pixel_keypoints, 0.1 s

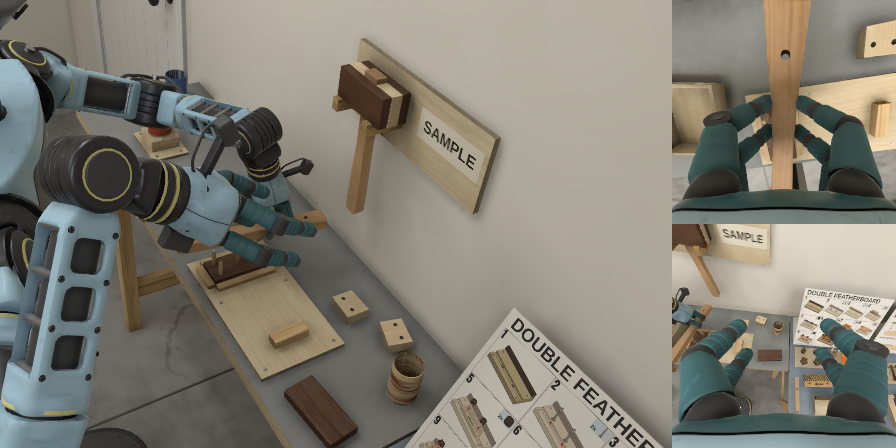R -69 0 749, 66 20 72, 59 46 -67, 76, tips 19 -46 131, 19 45 131, -19 45 131, -19 -45 131. L -117 2 1302, 8 71 70, 40 62 -67, 19, tips 19 18 130, 19 -18 130, -19 -18 130, -19 17 130. Base. Camera 954, 11 -77 -63

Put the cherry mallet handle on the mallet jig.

R349461500415469502462530498t500500500i500500500m500500500r500500500 L427436490439510498432498489t500475488i500538476m500535479r500467480 B500500500
